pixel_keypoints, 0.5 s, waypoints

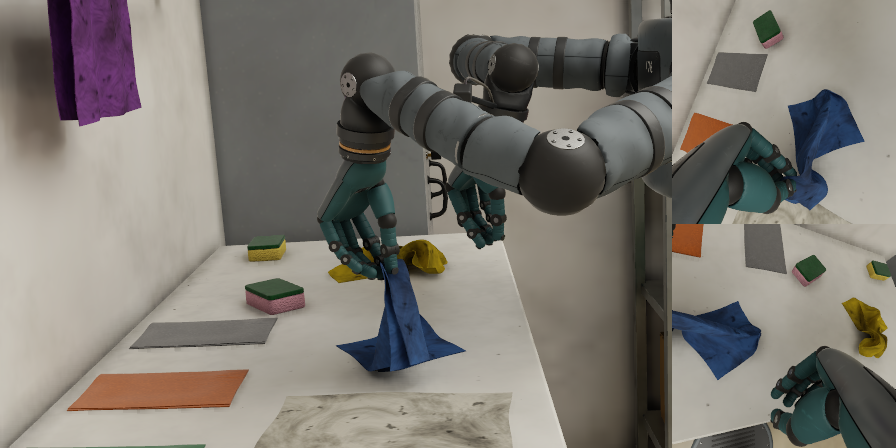R 206 13 1205, 29 95 -9, -66 26 70, 9, tips 13 35 124, 23 59 128, 4 58 126, -13 60 122, -28 61 110. L 61 49 1069, 38 92 -8, 57 -30 -77, 0, tips 15 -41 124, 21 -54 126, 4 -51 125, -13 -47 121, -28 -49 109. Camera 401, -8 -98 -19

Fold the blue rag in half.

R600403496641524508599536515t501483500i499517498m500516500r500516500l501516499 L512421495557555499542564501t502482493i499513495m500505497l500499500
